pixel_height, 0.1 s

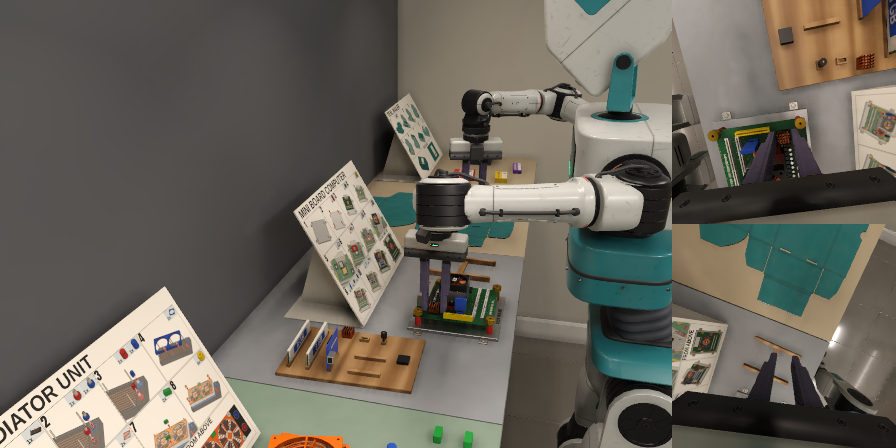R 342 554 1588, 0 100 0, 100 0 -9, 26. L 194 673 1247, -1 100 -1, -95 0 31, 29. Base. Camera 722, -1 36 93, 100 3 0

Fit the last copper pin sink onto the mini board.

R472200168500500500499 L434299061 B500500500
